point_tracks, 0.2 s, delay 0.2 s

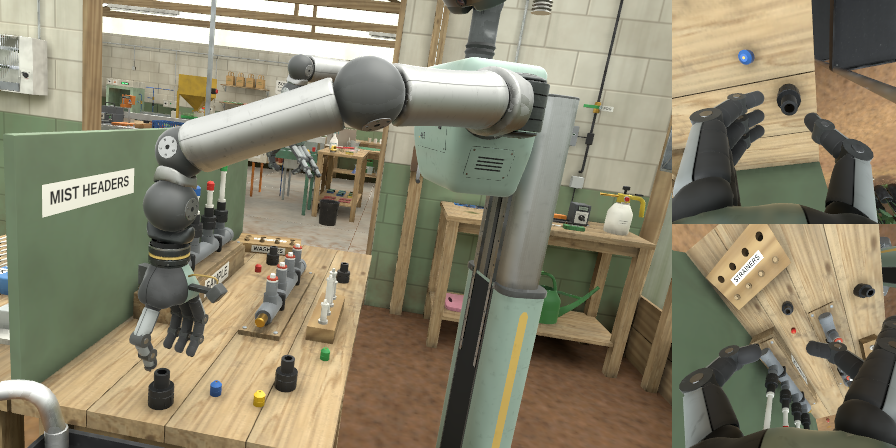R -153 -156 1492, -12 97 22, 85 22 -47, 47, tips 0 -33 129, 23 103 129, 0 31 130, -23 103 129. L -266 198 765, -11 97 23, -38 17 -91, 47, tips 0 33 144, 23 -31 147, 0 -31 147, -23 -31 147. Base. Camera 483, 12 -97 -22
0: (288.8, 132.2, 1.466)
1: (276.0, 170.0, 1.508)
2: (293.7, 173.7, 1.476)
3: (0.000, -0.033, 0.129)
4: (0.023, 0.103, 0.129)
5: (0.000, 0.031, 0.130)
6: (-0.023, 0.103, 0.129)
10: (167.8, 277.3, 0.737)
11: (149.8, 358.5, 0.734)
12: (179.5, 341.2, 0.795)
13: (0.000, 0.033, 0.144)
14: (0.023, -0.031, 0.147)
15: (0.000, -0.031, 0.147)
16: (-0.023, -0.031, 0.147)
base: (0.000, 0.000, 0.000)

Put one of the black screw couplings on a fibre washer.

0: (288.6, 132.3, 1.466)
1: (275.8, 170.1, 1.508)
2: (293.4, 173.7, 1.476)
10: (163.0, 313.8, 0.744)
11: (145.1, 394.4, 0.742)
12: (175.0, 374.4, 0.802)
13: (0.000, 0.033, 0.145)
14: (0.023, -0.032, 0.146)
15: (0.000, -0.032, 0.146)
16: (-0.023, -0.032, 0.146)
